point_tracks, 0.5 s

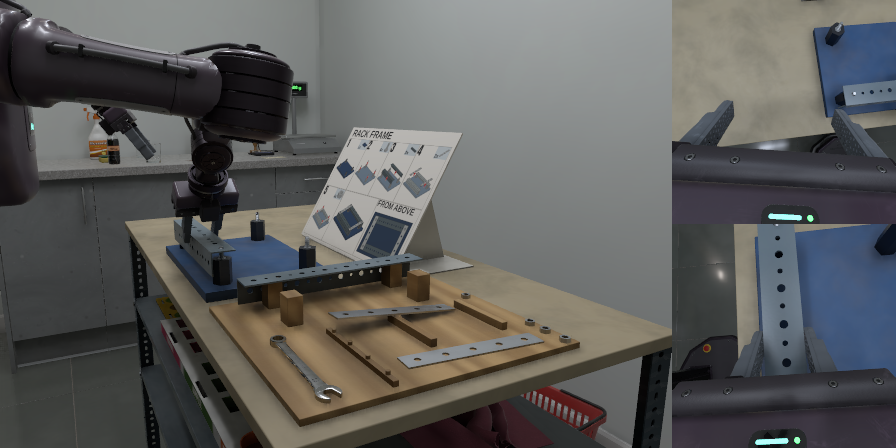R -261 19 1058, -25 70 66, 89 -10 44, 42. L -434 -167 1271, 56 77 32, 27 19 -94, 110. Base. Camera 309, -1 -98 -20
0: (205.7, 186.4, 0.978)
1: (183.3, 234.7, 1.044)
2: (215.6, 231.3, 1.071)
10: (112.2, 107.5, 1.233)
11: (146.2, 152.8, 1.210)
12: (149.0, 148.9, 1.332)
base: (0.000, 0.000, 0.000)

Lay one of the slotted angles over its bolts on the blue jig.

0: (206.2, 191.9, 0.980)
1: (186.4, 239.4, 1.048)
2: (213.4, 236.4, 1.071)
10: (112.1, 107.5, 1.233)
11: (146.1, 152.8, 1.210)
12: (148.9, 148.8, 1.332)
